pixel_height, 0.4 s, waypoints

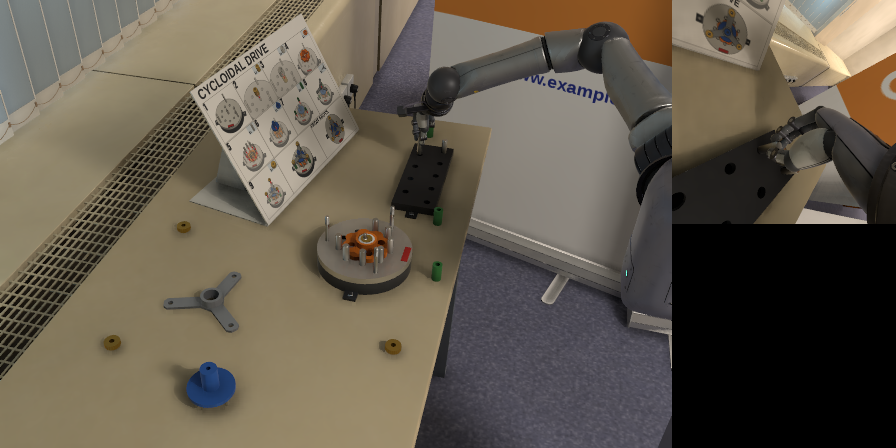R 185 841 1399, -1 100 0, -14 0 99, 6, tips 13 28 104, 20 47 105, 6 46 105, -8 34 53. Base. Camera 903, 0 61 79, 100 0 0

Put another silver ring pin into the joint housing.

R409143082500499499494t500505499i500497499m500497499r500500497 B500499500
